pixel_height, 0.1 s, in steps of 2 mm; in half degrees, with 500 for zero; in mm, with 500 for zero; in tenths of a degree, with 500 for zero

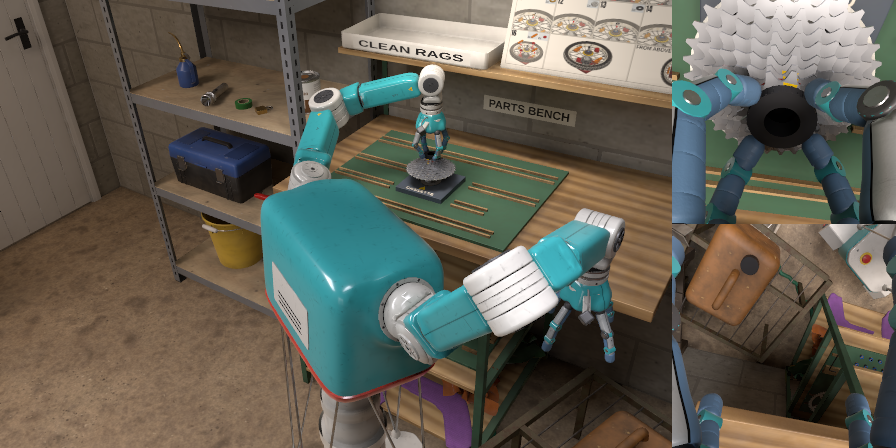R 377 821 850, 0 100 0, -44 0 90, 126, tips 0 -73 123, 72 0 123, 0 72 123, -72 0 123. L 207 842 1619, 0 100 -1, -93 -1 -36, 39, tips 0 25 124, 27 0 123, 0 -27 123, -25 0 123. Base. Camera 1824, -4 55 83, 100 7 0

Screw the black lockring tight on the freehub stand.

R578330501i500500500r500500500 L430152491501447501511t500508499i506500499m500493500r493500500 B500500500
